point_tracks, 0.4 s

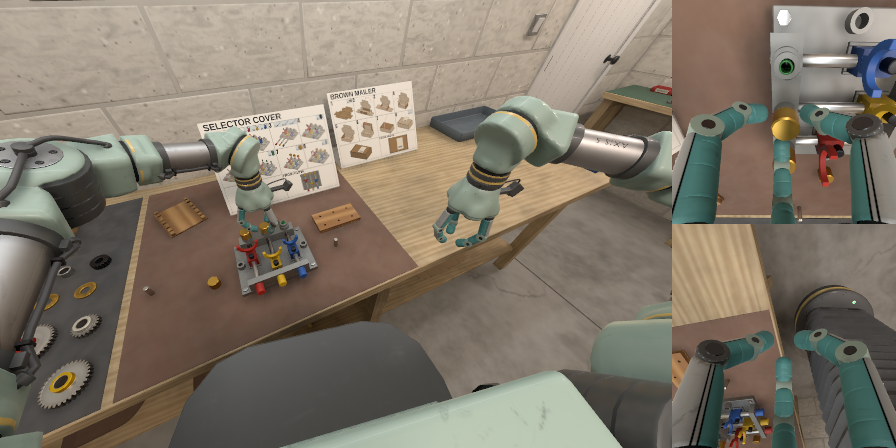R 261 26 506, 0 69 73, -27 70 -66, 24, tips 0 -20 147, 17 10 147, -17 10 147. L -211 4 655, 0 69 72, 83 41 -39, 36, tips 0 26 147, 23 -13 146, -20 -15 146. Base. Head -12 46. Camera 1376, 0 -69 -72
0: (475.0, 192.9, 0.418)
1: (450.1, 227.7, 0.520)
2: (451.5, 242.0, 0.491)
3: (0.000, -0.020, 0.147)
4: (0.017, 0.010, 0.147)
5: (-0.017, 0.010, 0.147)
10: (252.2, 192.0, 0.568)
11: (269.8, 228.4, 0.644)
12: (256.4, 220.6, 0.666)
13: (0.000, 0.026, 0.147)
14: (0.023, -0.013, 0.146)
15: (-0.020, -0.015, 0.146)
base: (0.000, 0.000, 0.000)
head: (-0.215, 0.806)

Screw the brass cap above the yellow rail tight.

0: (475.0, 192.9, 0.418)
1: (450.1, 227.7, 0.520)
2: (451.5, 242.1, 0.491)
10: (252.0, 192.9, 0.568)
11: (272.3, 221.9, 0.664)
12: (253.3, 228.7, 0.645)
13: (0.000, 0.026, 0.146)
14: (0.023, -0.012, 0.147)
15: (-0.023, -0.013, 0.147)
